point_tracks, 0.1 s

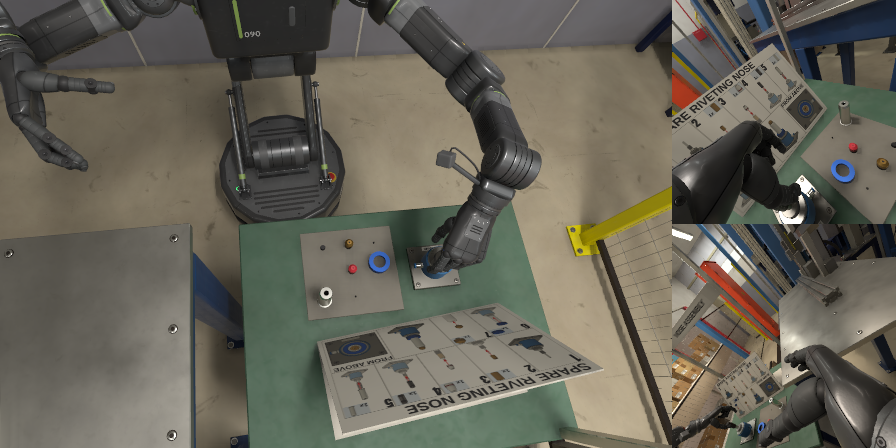R -353 -146 589, 93 29 22, -23 94 -24, 96, tips 15 -12 123, 21 106 124, 4 106 125, -13 107 122, -28 104 102. L 191 57 796, -27 35 89, 25 -87 42, 32, tips 15 -14 124, 15 -78 126, 6 -44 74, -10 -40 66, -21 -39 60. Base. Camera 911, 7 -35 -93
0: (-3.0, 91.6, 0.563)
1: (104.6, 86.6, 0.603)
2: (74.3, 157.9, 0.576)
3: (0.015, -0.012, 0.123)
4: (0.021, 0.106, 0.124)
5: (0.004, 0.106, 0.125)
6: (-0.013, 0.107, 0.122)
7: (-0.028, 0.104, 0.102)
10: (468.0, 231.6, 0.688)
11: (435.3, 240.4, 0.807)
12: (431.2, 264.6, 0.785)
13: (0.015, -0.014, 0.124)
14: (0.015, -0.078, 0.126)
15: (0.006, -0.044, 0.074)
16: (-0.010, -0.040, 0.066)
17: (-0.021, -0.039, 0.060)
base: (0.000, 0.000, 0.000)

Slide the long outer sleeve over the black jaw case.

0: (-2.9, 91.5, 0.563)
1: (104.7, 86.7, 0.603)
2: (74.4, 157.9, 0.576)
10: (455.9, 236.5, 0.699)
11: (417.4, 246.4, 0.811)
12: (416.7, 269.3, 0.790)
13: (0.015, -0.017, 0.124)
14: (0.015, -0.075, 0.126)
